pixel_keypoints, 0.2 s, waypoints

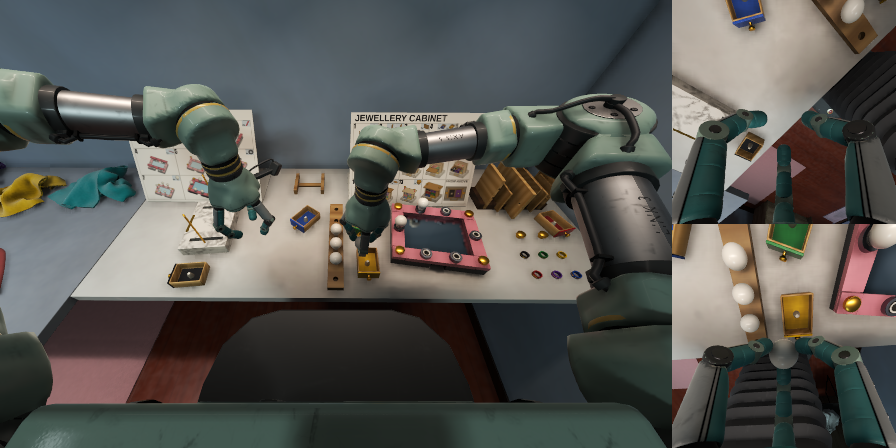R 64 42 541, -1 64 77, 82 45 -36, 30, tips 0 -23 146, 20 11 146, -20 11 147. L -191 4 506, 0 64 77, 94 27 -22, 46, tips 0 31 146, 26 -15 146, -27 -15 146. Base. Head 0 50. Camera 1379, 0 -64 -77

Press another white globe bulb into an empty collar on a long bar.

R560449542543497531555508539t500503499i496497498m504498499 L396440500429508499402495502t500499500i501499500m500500500 B500500500 E499500
